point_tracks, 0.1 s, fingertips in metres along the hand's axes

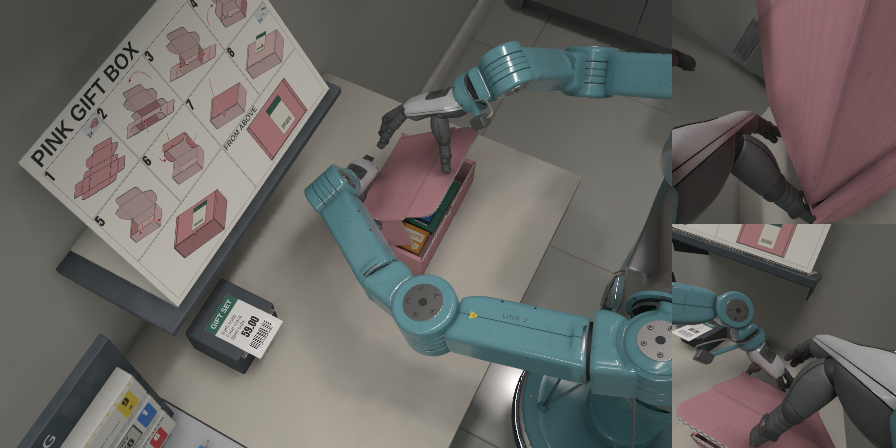R 132 -118 1370, -15 76 63, -87 -40 28, 96, tips 15 -12 123, 21 106 124, 4 107 125. L 40 -47 1523, -6 42 90, -43 81 -41, 96, tips 15 13 123, 21 -106 124, 4 -107 125. Base. Camera 1377, -7 -48 -88
0: (429.1, 91.4, 1.294)
1: (444.9, 165.9, 1.354)
2: (382.9, 140.1, 1.387)
3 thumb: (0.015, -0.012, 0.123)
4 index: (0.021, 0.106, 0.124)
5 middle: (0.004, 0.107, 0.125)
10: (362.4, 166.7, 1.414)
11: (343.1, 222.7, 1.499)
12: (369.3, 173.6, 1.546)
13 thumb: (0.015, 0.013, 0.123)
14 index: (0.021, -0.106, 0.124)
15 middle: (0.004, -0.107, 0.125)
base: (0.000, 0.000, 0.000)

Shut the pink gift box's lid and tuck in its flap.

0: (428.3, 91.4, 1.301)
1: (445.3, 165.6, 1.359)
2: (383.6, 140.7, 1.393)
3 thumb: (0.014, -0.014, 0.122)
4 index: (0.021, 0.106, 0.125)
13 thumb: (0.016, 0.012, 0.123)
14 index: (0.021, -0.105, 0.124)
